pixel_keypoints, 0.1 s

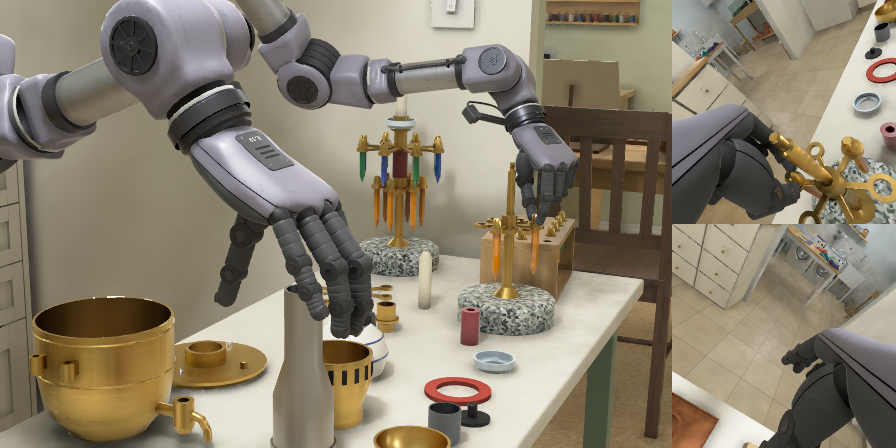R -35 61 804, -1 98 22, 88 11 -45, 96, tips 15 -12 123, 26 105 124, 5 106 125, -16 106 122, -40 102 103. L 311 -15 1601, -1 98 22, -48 -20 85, 4, tips 15 -33 124, 21 -59 126, 5 -45 62, -12 -43 56, -28 -40 50. Base. Camera 506, 1 -98 -22

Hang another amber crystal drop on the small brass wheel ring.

L704368500694481501706486499t500502500i500498500m500500500r500500500l500500500
